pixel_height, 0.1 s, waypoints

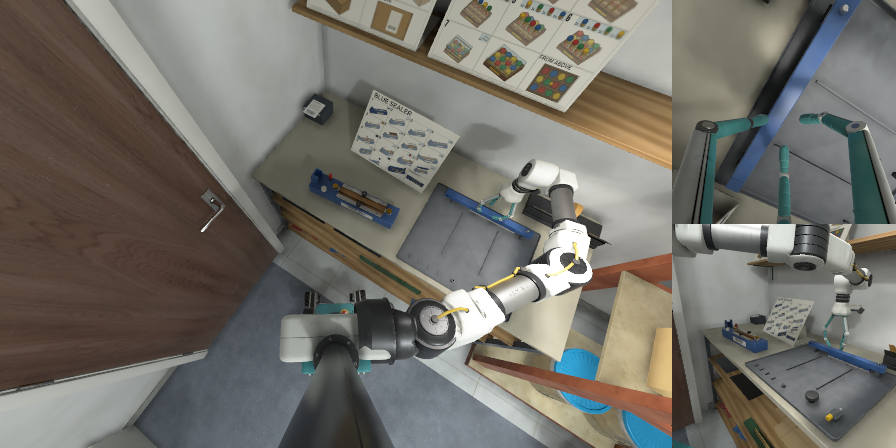R 652 1014 453, 0 100 -1, -52 -1 -85, 54, tips 0 -34 199, 30 17 199, -29 17 199. Base. Camera 1100, -1 93 36, 100 1 0

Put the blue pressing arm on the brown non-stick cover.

R491212071500503499499t500500500i500500500m501500500 B500500500
